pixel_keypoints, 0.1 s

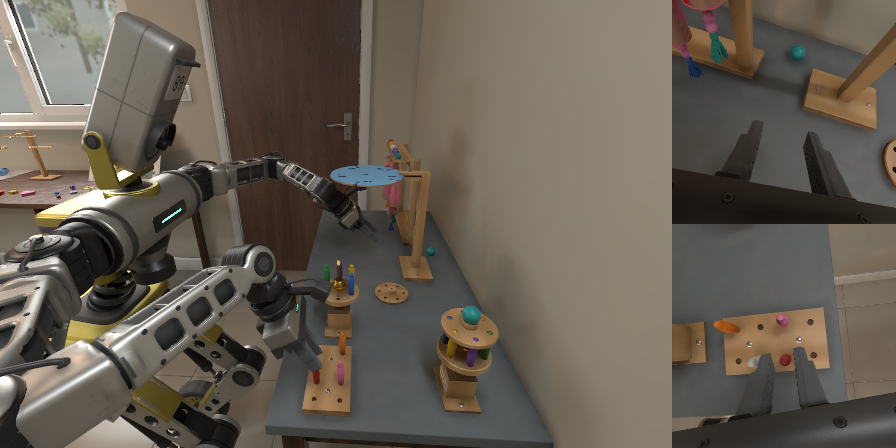R -39 230 542, 43 81 40, 6 42 -91, 21. L 117 30 970, 73 61 31, 4 42 -91, 42. Base. Camera 513, -1 -91 -42

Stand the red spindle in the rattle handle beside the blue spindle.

R444637516478693514478722515 L509477500538520500535507500 B500500500
